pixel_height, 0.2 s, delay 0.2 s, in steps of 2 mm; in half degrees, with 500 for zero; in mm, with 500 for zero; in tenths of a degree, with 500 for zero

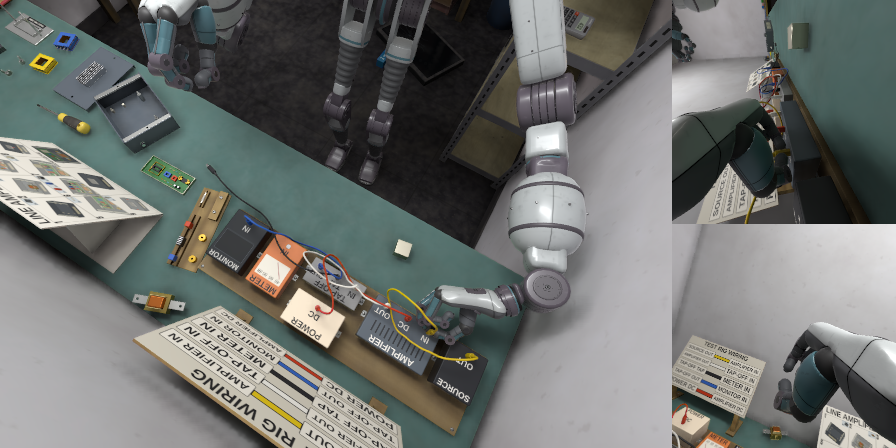R -211 416 363, 4 73 -68, -36 -63 -69, 5, tips 24 40 133, 26 77 135, 9 54 93. L 233 780 6, -52 49 -70, 83 11 -54, 0, tips 23 -44 133, 27 -72 136, 9 -56 79. Base. Camera 1650, 2 94 33, 100 -3 0

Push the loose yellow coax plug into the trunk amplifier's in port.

R193089617500500500501t500500500i500501500m500500499 L428333435500500500506t499504500i499495500m500500501 B500500500
